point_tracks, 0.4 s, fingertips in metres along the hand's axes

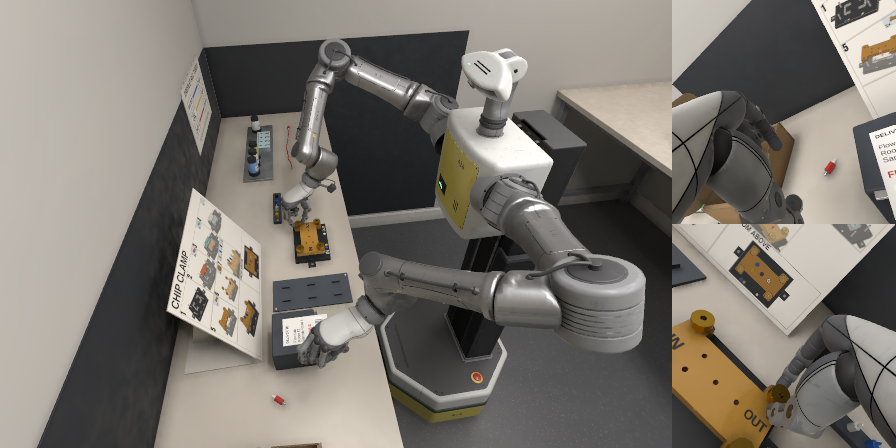R -130 -5 1253, 3 74 67, -93 26 -25, 7, tips 16 34 134, 17 66 136, 7 47 80, -11 44 71. L -34 287 798, -27 81 52, 84 -7 54, 34, tips 14 -16 125, 16 -86 127, 7 -47 80, -11 -43 71. Base. Camera 891, -2 -74 -67
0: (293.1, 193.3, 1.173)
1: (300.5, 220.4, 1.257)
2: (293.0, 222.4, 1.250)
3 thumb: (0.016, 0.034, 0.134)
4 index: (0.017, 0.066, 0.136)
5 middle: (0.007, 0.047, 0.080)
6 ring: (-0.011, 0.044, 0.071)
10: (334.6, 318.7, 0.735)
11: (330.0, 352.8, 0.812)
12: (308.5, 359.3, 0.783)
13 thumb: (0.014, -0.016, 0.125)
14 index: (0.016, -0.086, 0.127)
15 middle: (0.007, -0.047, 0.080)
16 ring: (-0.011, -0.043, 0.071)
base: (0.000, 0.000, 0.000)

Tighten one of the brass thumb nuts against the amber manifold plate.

0: (293.3, 192.9, 1.173)
1: (299.9, 220.4, 1.255)
2: (294.1, 221.5, 1.252)
3 thumb: (0.024, 0.087, 0.100)
4 index: (0.031, 0.011, 0.095)
5 middle: (0.007, 0.047, 0.074)
6 ring: (-0.011, 0.044, 0.066)
10: (334.9, 318.4, 0.735)
11: (330.2, 352.5, 0.812)
12: (308.7, 359.1, 0.783)
13 thumb: (0.013, -0.015, 0.125)
14 index: (0.016, -0.085, 0.126)
16 ring: (-0.011, -0.043, 0.070)
